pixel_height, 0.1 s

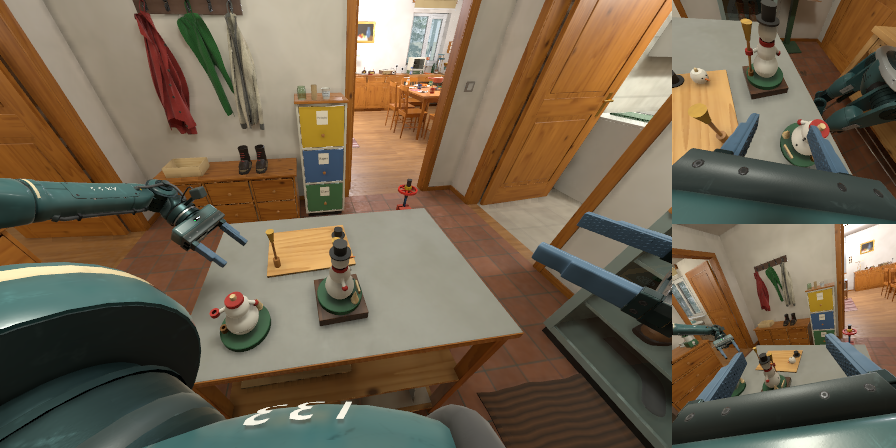R 281 176 198, -50 7 86, 86 2 50, 110. L -258 398 397, 75 60 -26, -32 0 -95, 68. Base. Camera 595, 0 62 79, 100 0 0

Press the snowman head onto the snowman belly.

R573237418 L243236206501481503500 B500500500
